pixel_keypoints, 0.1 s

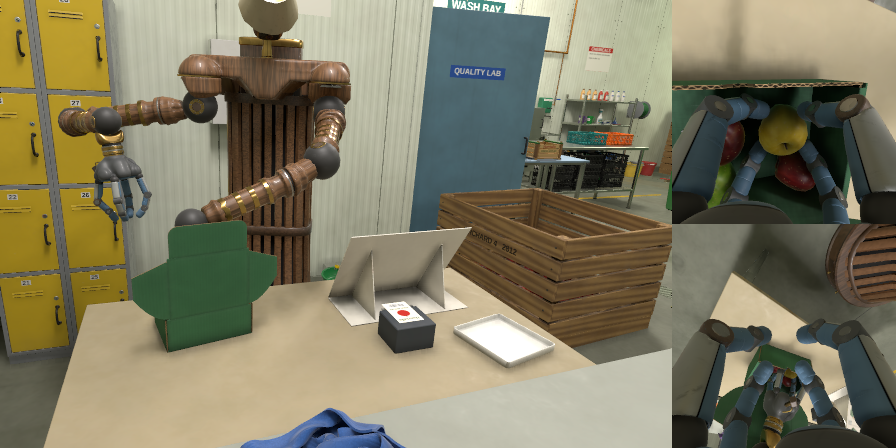R -644 -31 1409, 13 97 19, 97 -16 19, 49, tips 0 -35 179, 35 0 179, 0 34 179, -35 0 179. L -348 234 1324, 7 83 56, 22 -56 80, 60, tips 0 36 179, 37 0 179, 0 -44 179, -42 -1 179. Base. Camera 682, 5 -95 -29

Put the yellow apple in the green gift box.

R283428496282488496302483497i500500500m500500499r500500500 L368557488385590492372622486t500502499i501500499m500499499r498500499 B500500500
